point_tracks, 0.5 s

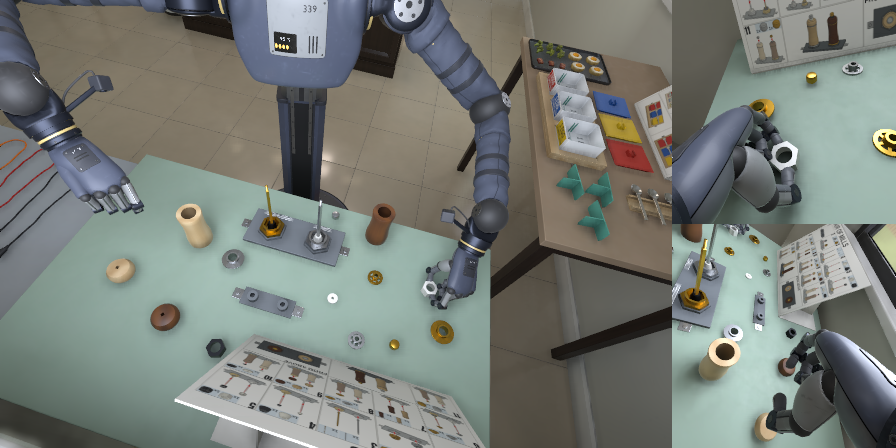R -392 -40 610, -9 55 83, 77 56 -29, 21, tips 17 22 106, 17 72 108, 6 43 74, -10 40 66, -22 39 59. L 220 159 770, -48 48 73, 1 -83 55, 16, tips 17 -24 107, 17 -67 108, 6 -44 69, -10 -40 61, -21 -39 55. Base. Camera 711, 9 -55 -83
0: (93.6, 156.1, 0.511)
1: (121.1, 196.1, 0.616)
2: (133.7, 207.9, 0.605)
3: (0.017, 0.022, 0.106)
4: (0.017, 0.072, 0.108)
5: (0.006, 0.043, 0.074)
6: (-0.010, 0.040, 0.066)
7: (-0.022, 0.039, 0.059)
10: (466.8, 271.1, 0.682)
11: (426.2, 282.7, 0.780)
12: (428.4, 297.0, 0.760)
13: (0.017, -0.024, 0.107)
14: (0.017, -0.067, 0.108)
15: (0.006, -0.044, 0.069)
16: (-0.010, -0.040, 0.061)
17: (-0.021, -0.039, 0.055)
base: (0.000, 0.000, 0.000)

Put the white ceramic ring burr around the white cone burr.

0: (93.7, 156.3, 0.511)
1: (121.2, 196.3, 0.616)
2: (133.8, 208.0, 0.605)
7: (-0.021, 0.039, 0.058)
10: (467.5, 267.0, 0.669)
11: (426.6, 281.9, 0.763)
12: (427.8, 290.4, 0.751)
13: (0.017, -0.031, 0.104)
14: (0.018, -0.058, 0.104)
15: (0.006, -0.044, 0.064)
16: (-0.010, -0.041, 0.057)
17: (-0.021, -0.040, 0.052)
